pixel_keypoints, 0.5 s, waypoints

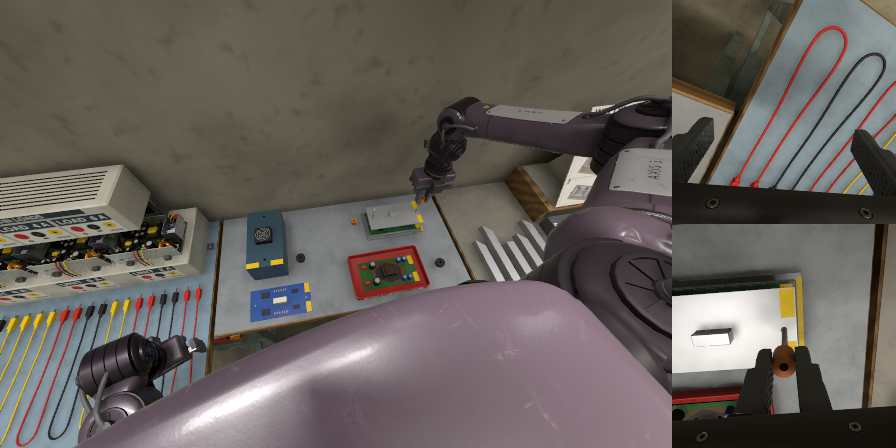R 273 -81 774, 0 53 85, 98 -15 9, 17. L -355 306 534, -18 49 85, -83 39 -40, 110. Base. Camera 747, 0 -53 -85

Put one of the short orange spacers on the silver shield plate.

R596424514579465513587463512 L312707500304736500368681500 B500500500
